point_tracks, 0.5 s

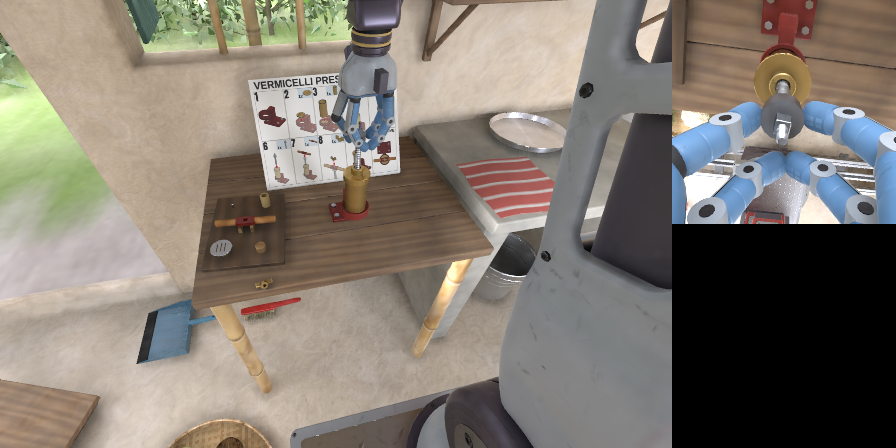R 52 -162 560, 0 69 73, 93 -26 25, 23, tips 19 -20 146, 18 19 146, -18 7 147, -18 -5 147. Camera 568, 0 -70 -72
0: (367.7, 70.0, 0.473)
1: (352.2, 139.5, 0.555)
2: (372.7, 135.2, 0.565)
3: (0.019, -0.020, 0.146)
4: (0.018, 0.019, 0.146)
5: (-0.018, 0.007, 0.147)
6: (-0.018, -0.005, 0.147)

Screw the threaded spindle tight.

0: (364.5, 69.9, 0.472)
1: (353.2, 137.6, 0.558)
2: (366.1, 137.2, 0.559)
3: (0.019, 0.009, 0.132)
4: (0.018, -0.019, 0.124)
5: (-0.018, -0.030, 0.119)
6: (-0.018, 0.032, 0.118)
